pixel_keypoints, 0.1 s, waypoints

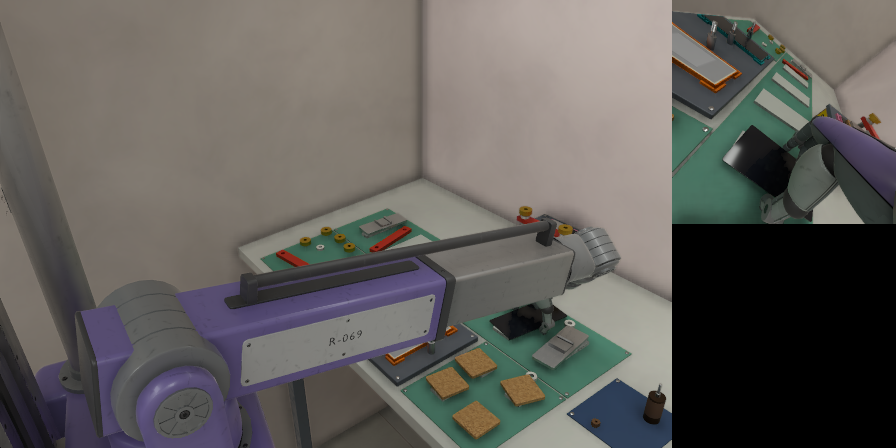R 371 176 1151, 7 87 50, -41 -43 80, 40, tips 15 6 122, 16 85 123, 7 36 87, -9 31 78, -19 32 70. Base. Camera 766, -7 -86 -50

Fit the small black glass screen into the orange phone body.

R696557500700646503681623498t500503500i500493500m500500500r500500500l501500500 B500500500
